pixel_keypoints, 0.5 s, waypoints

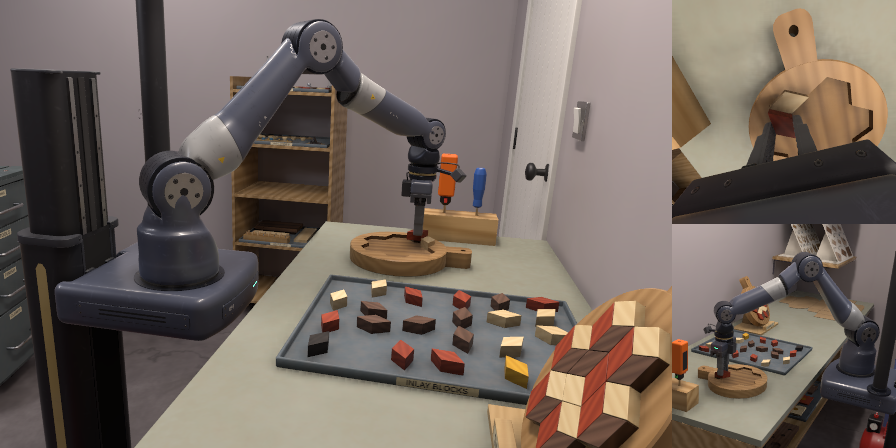R 195 10 1244, -4 96 27, -16 26 -95, 28. Base. Camera 404, 4 -96 -27

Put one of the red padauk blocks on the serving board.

R585437502581505508580516496 B500500500
